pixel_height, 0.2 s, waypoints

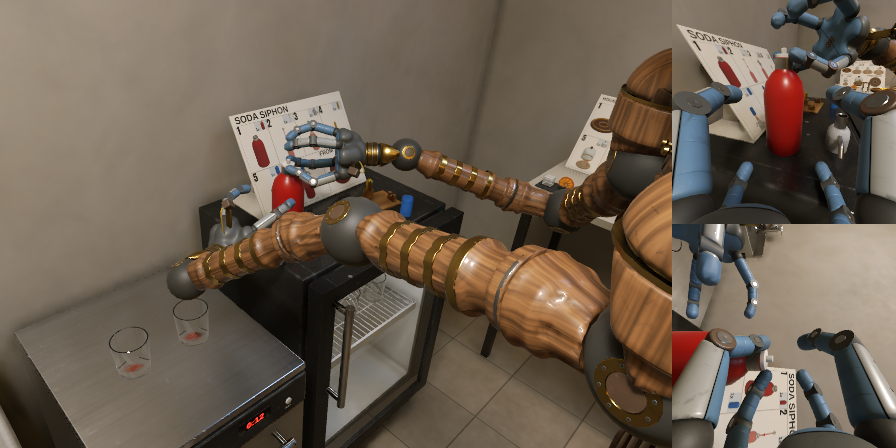R -78 491 1136, -100 3 -4, -5 -70 71, 61, tips 0 -40 179, 40 0 179, 0 40 179, -40 0 179. L -132 633 1048, 46 0 89, 63 -71 -32, 157, tips 0 89 179, 88 0 179, 0 -88 179, -88 0 179. Base. Camera 724, 3 52 86, 100 -6 0

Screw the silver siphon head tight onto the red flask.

R297151238509497495503t500499500i502500500m500502500r498500500 L266219091500500500499t500500500i500500500m500500500r500500500 B500500500
